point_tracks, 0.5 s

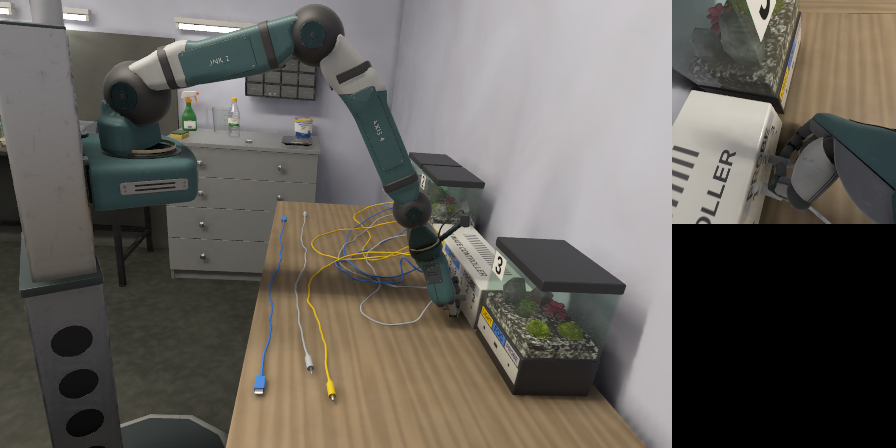R 258 160 937, 52 44 73, -9 88 -47, 3, tips 18 34 107, 18 58 109, 6 45 62. Base. Camera 491, 8 -93 -35
0: (436.1, 278.4, 0.850)
1: (455.8, 292.9, 0.943)
2: (456.2, 303.2, 0.932)
3: (0.018, 0.034, 0.107)
4: (0.018, 0.058, 0.109)
5: (0.006, 0.045, 0.062)
base: (0.000, 0.000, 0.000)

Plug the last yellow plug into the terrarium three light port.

0: (430.6, 271.3, 0.842)
1: (451.4, 285.3, 0.936)
2: (451.8, 298.7, 0.922)
3: (0.017, 0.030, 0.107)
4: (0.017, 0.065, 0.108)
5: (0.007, 0.043, 0.073)
